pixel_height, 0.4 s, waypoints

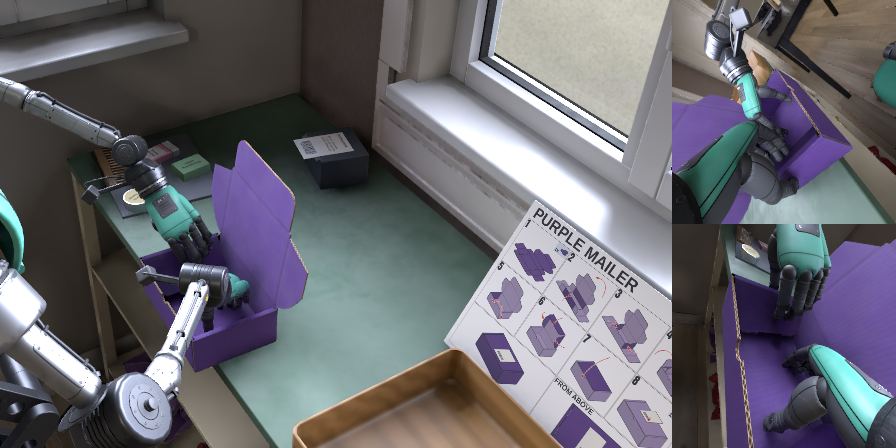R -160 1124 1124, 0 100 0, 16 0 99, 81, tips 14 1 126, 20 93 126, 4 101 125, -12 100 122, -27 97 106. L -227 1081 1246, 29 95 13, -52 4 85, 32, tips 15 -21 124, 21 -69 126, 4 -67 125, -12 -63 122, -28 -66 109. Base. Camera 1141, 3 62 78, 100 -5 0

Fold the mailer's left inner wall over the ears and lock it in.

R215328001499500500501t501500500i500503500m500499500r500500500l499502499 L186260043520498475488t501492499i500508498m500504499r500503500l500504500 B500500500
